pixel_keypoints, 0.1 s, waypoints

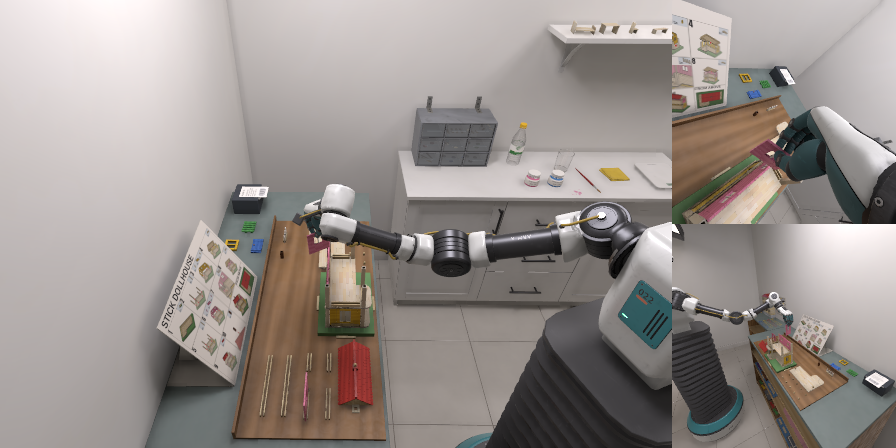R -55 26 1230, 2 71 70, -50 -60 62, 0, tips 17 42 122, 21 58 122, 5 56 121, -12 67 122, -28 69 110. Base. Camera 1119, 0 -77 -63

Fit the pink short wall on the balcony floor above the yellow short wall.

R491444543495491541494488537t500505498i500497499m500497499r500501500l500500500 B501500500
